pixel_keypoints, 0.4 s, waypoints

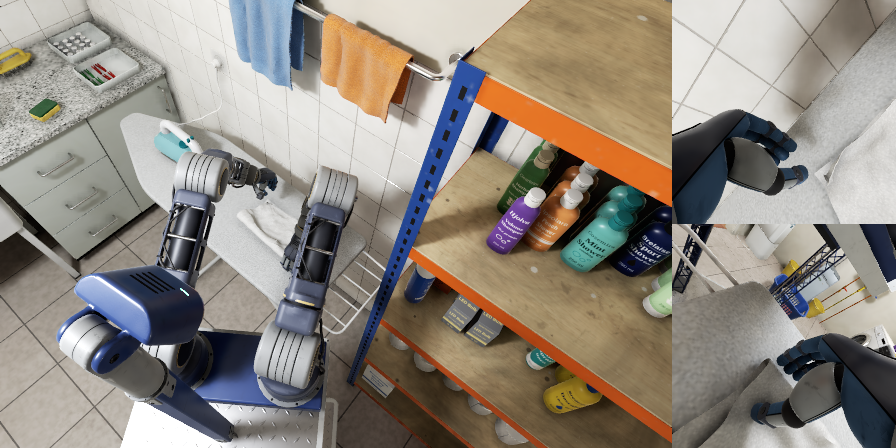R -126 127 1346, -6 54 84, -60 65 -46, 49, tips 12 9 105, 18 70 105, 3 70 106, -11 70 102. L -233 -117 1427, -5 54 84, -62 64 -45, 17, tips 12 -24 104, 18 -54 105, 3 -55 105, -11 -55 102. Camera 2106, 6 -54 -84

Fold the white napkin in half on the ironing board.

R460529502467547500455566504t500506500i500495500m500495500r500495500 L429414500428454498437442502t500500500i500500500m500500500r500500500
